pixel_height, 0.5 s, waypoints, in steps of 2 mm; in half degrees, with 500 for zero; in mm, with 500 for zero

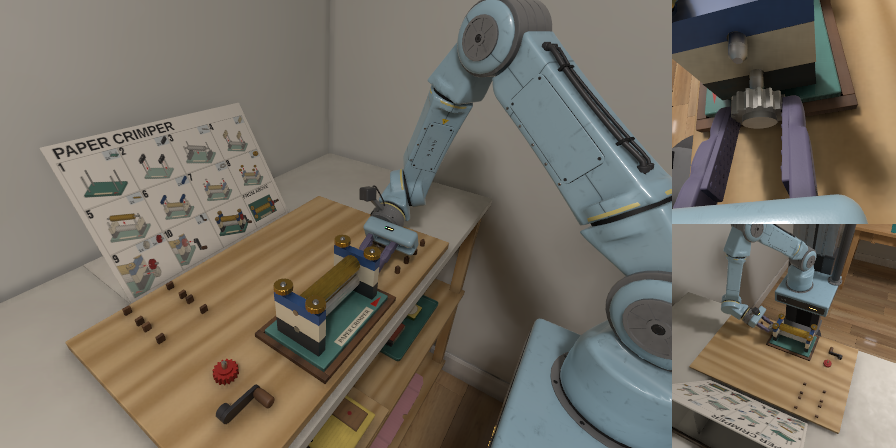R 58 413 551, -53 42 -73, -81 -1 59, 32. Camera 1277, 1 52 85, 100 -2 0

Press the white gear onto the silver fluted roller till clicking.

R356262432499500500490
